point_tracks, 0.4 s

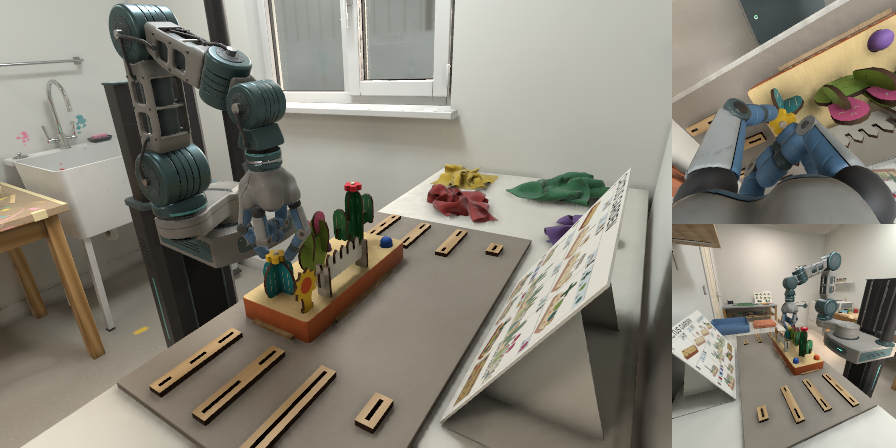R -109 49 765, 6 91 41, 96 6 -28, 30, tips 0 -25 158, -23 0 96, 0 24 158, 17 0 125. Base. Camera 477, -6 -92 -39
0: (267.1, 187.6, 0.716)
1: (263.0, 248.6, 0.772)
2: (288.1, 250.7, 0.758)
3: (0.000, -0.025, 0.158)
4: (-0.023, 0.000, 0.096)
5: (0.000, 0.024, 0.158)
6: (0.017, 0.000, 0.125)
base: (0.000, 0.000, 0.000)

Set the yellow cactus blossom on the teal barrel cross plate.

0: (267.0, 187.6, 0.716)
1: (259.2, 248.3, 0.774)
2: (291.8, 251.0, 0.756)
3: (0.000, -0.034, 0.156)
4: (-0.023, 0.000, 0.099)
5: (0.000, 0.029, 0.157)
6: (0.020, 0.000, 0.121)
